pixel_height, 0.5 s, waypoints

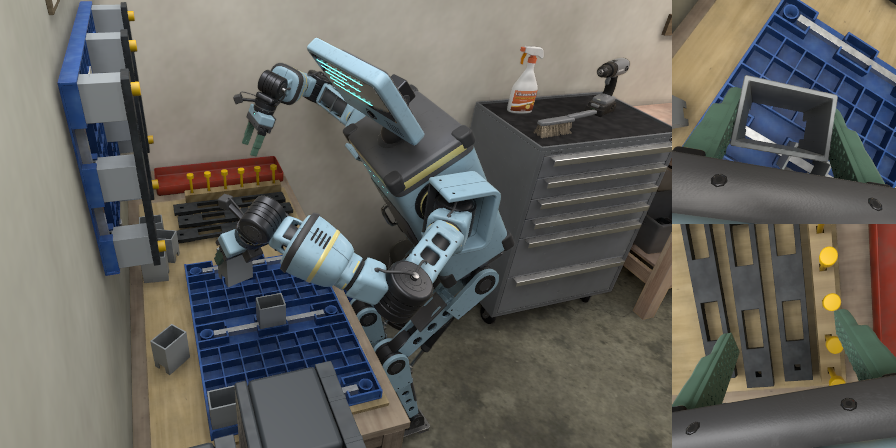R -235 748 1530, -34 92 -17, -41 1 91, 80. L -194 736 953, -39 79 48, 78 0 62, 64. Base. Camera 974, 3 56 83, 100 -5 0

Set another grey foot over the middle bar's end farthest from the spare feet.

R249145226 L307272160500537500492 B500500500
